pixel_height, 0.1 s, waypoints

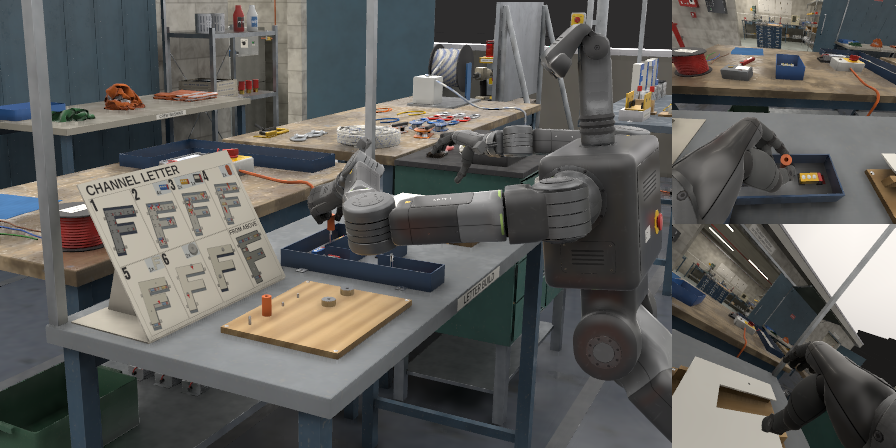R 289 407 2157, -42 77 48, -51 -64 58, 86, tips 15 -4 124, 21 98 125, 4 97 125, -12 98 122, -28 98 106. L -9 493 1945, 16 76 63, 97 0 -24, 5, tips 15 -33 124, 15 -61 125, 7 -44 66, -10 -41 59, -21 -40 54. Base. Camera 566, 0 25 97, 100 -1 0

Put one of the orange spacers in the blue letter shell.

R446163159500500500499t500500500i500500500m500500500r500500500l500500500 L330230037500500500495t500495499i500505499m500500499r500500499l500500500 B500500500
